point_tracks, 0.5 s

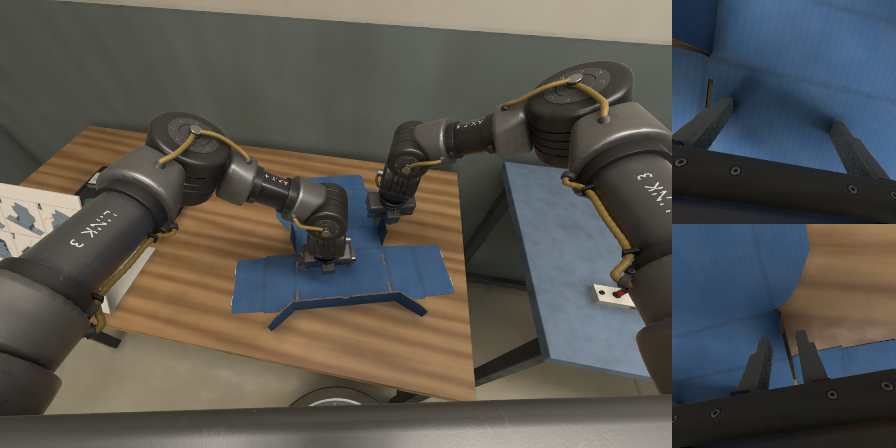R 129 -9 783, -2 41 91, 100 -6 5, 28. L -24 107 765, -3 37 93, 100 -8 6, 109. Base. Head -2 53. Camera 694, 0 -60 -80
0: (391.0, 198.0, 0.673)
1: (373.7, 220.2, 0.781)
2: (391.1, 219.2, 0.784)
10: (325.9, 250.5, 0.653)
11: (350.1, 261.1, 0.769)
12: (301.7, 265.3, 0.761)
base: (0.000, 0.000, 0.000)
head: (-0.028, 0.933)

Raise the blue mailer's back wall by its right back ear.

0: (389.9, 203.9, 0.692)
1: (373.0, 224.8, 0.800)
2: (390.0, 223.8, 0.802)
10: (327.0, 258.2, 0.658)
11: (349.8, 263.9, 0.778)
12: (301.7, 267.8, 0.768)
base: (0.000, 0.000, 0.001)
